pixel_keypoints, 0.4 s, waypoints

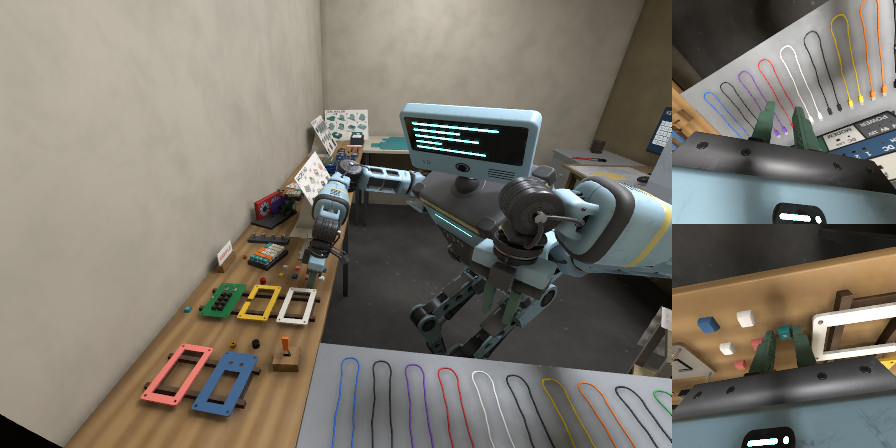R -83 192 997, -25 85 47, -6 47 -88, 25. L 291 156 547, 2 88 47, 67 33 -66, 26. Base. Camera 645, -1 -89 -46

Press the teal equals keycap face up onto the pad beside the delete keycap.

R482543500 B500500500
